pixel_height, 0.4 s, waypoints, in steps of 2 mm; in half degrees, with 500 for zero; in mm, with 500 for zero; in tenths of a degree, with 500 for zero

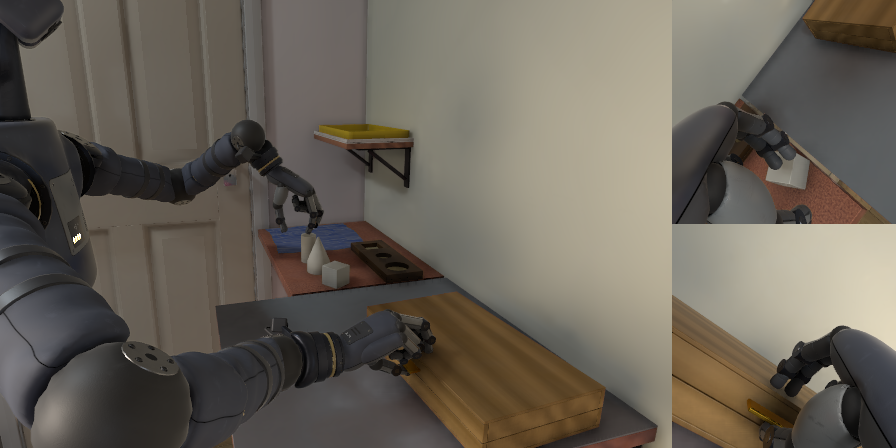R 116 380 631, 71 65 28, 61 -76 23, 29, tips 15 25 124, 23 69 125, 6 71 125, -10 40 63, -21 39 57. L -87 279 999, 0 100 0, -100 0 9, 40, tips 15 -19 124, 23 -74 125, 6 -74 125, -10 -40 66, -21 -39 59. Base. Camera 1216, 0 26 96, 100 0 0

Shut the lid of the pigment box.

R412356417500500501498t500501499i500499500m500500500r500500498l500501498 L296226468500500500501t500500500i500500500m500500500r500500499l499500500 B500500500
